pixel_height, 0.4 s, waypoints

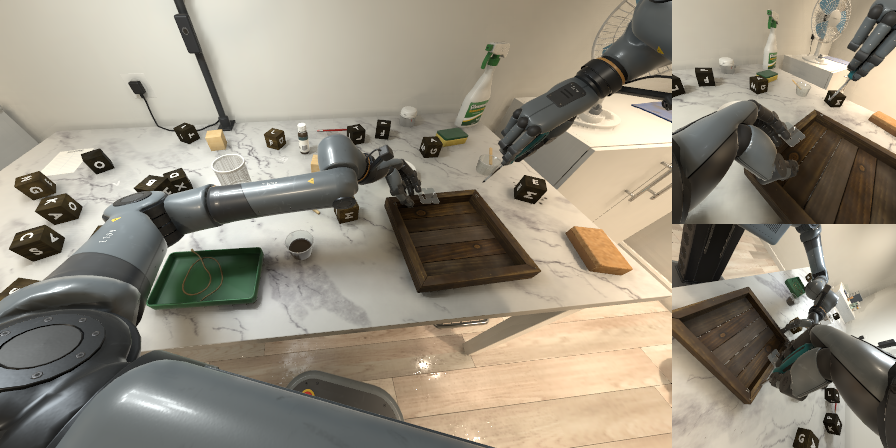R 372 265 416, -2 98 22, -96 4 -26, 2, tips 24 36 122, 25 62 126, 6 46 119, -14 43 56. L 183 370 406, 65 69 -30, -42 0 -91, 34, tips 17 -22 124, 26 -72 125, 6 -72 124, -15 -75 122. Base. Head 13 50. Camera 439, 0 76 65, 100 0 0

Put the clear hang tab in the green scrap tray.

R578158185526515505499t497509497i498486495m500505503r500500500 L420187080506481535501t500501500i500500500m500499500r500502499 B500500500 E498500
